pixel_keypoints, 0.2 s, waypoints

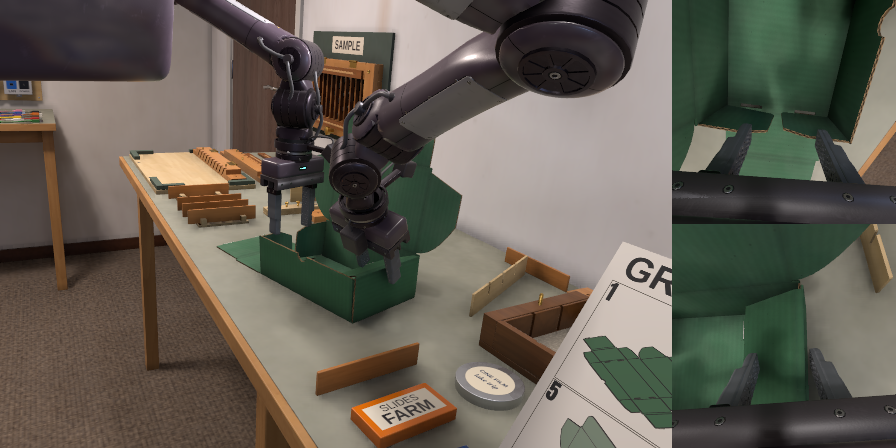R 66 67 857, 20 69 70, 73 37 -57, 52. L -82 -2 989, -6 95 31, -69 18 -70, 66. Base. Camera 394, 7 -95 -31

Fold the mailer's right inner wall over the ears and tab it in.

R526485506524552503558579501 L456404502436508502470495502 B500500500
